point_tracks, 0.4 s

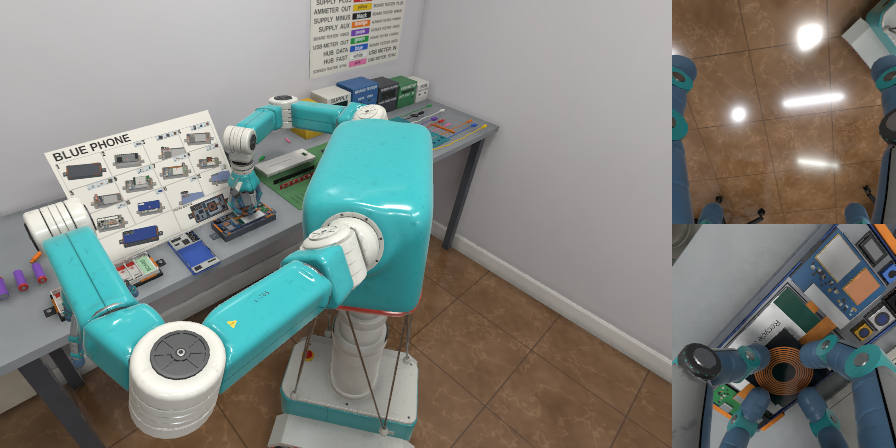R -260 -47 1138, -6 79 61, -67 -49 56, 30, tips 0 -21 123, 22 0 123, 0 22 124, -22 0 123. L -393 172 676, -5 79 62, 19 -60 78, 126, tips 0 73 123, 73 0 123, 0 -73 123, -73 0 123. Base. Camera 729, 6 -79 -62
0: (242.0, 170.9, 1.065)
1: (250.0, 210.9, 1.124)
2: (240.8, 202.9, 1.152)
3: (0.000, -0.021, 0.123)
4: (0.022, 0.000, 0.123)
5: (0.000, 0.022, 0.124)
6: (-0.022, 0.000, 0.123)
10: (83.7, 273.8, 0.602)
11: (132.4, 291.8, 0.733)
12: (77.8, 359.7, 0.619)
13: (0.000, 0.073, 0.123)
14: (0.073, 0.000, 0.123)
15: (0.000, -0.073, 0.123)
16: (-0.073, 0.000, 0.123)
base: (0.000, 0.000, 0.000)

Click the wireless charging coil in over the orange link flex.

0: (242.6, 173.3, 1.069)
1: (249.0, 211.7, 1.133)
2: (242.6, 206.0, 1.153)
3: (0.000, -0.019, 0.122)
4: (0.017, 0.000, 0.121)
5: (0.000, 0.017, 0.122)
6: (-0.017, 0.000, 0.122)
10: (83.8, 273.8, 0.602)
11: (132.4, 291.7, 0.733)
12: (77.8, 359.7, 0.619)
